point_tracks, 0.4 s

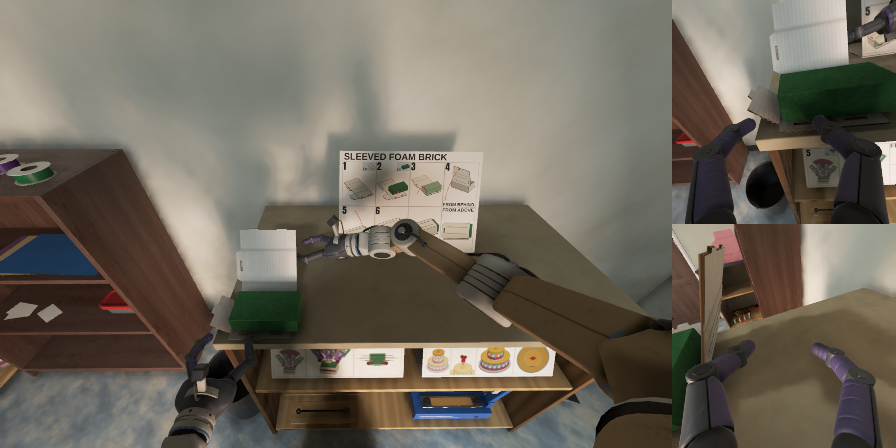R -101 70 708, -91 11 40, 32 -43 85, 66, tips 0 -42 146, 0 41 146. L -229 248 531, -6 -41 91, 99 7 9, 67, tips 0 42 146, 0 -41 147. Base. Camera 549, 0 -79 -62
0: (338.3, 244.8, 0.660)
1: (292.6, 256.0, 0.671)
2: (306.0, 240.4, 0.744)
3: (0.000, -0.042, 0.146)
4: (0.000, 0.041, 0.146)
10: (203.6, 398.6, 0.422)
11: (248.2, 339.9, 0.535)
12: (206.2, 339.0, 0.527)
13: (0.000, 0.042, 0.146)
14: (0.000, -0.041, 0.147)
base: (0.000, 0.000, 0.000)

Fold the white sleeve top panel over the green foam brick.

0: (338.3, 244.8, 0.660)
1: (292.5, 256.0, 0.671)
2: (305.9, 240.4, 0.744)
10: (207.2, 392.5, 0.438)
11: (249.7, 336.7, 0.551)
12: (209.1, 335.8, 0.543)
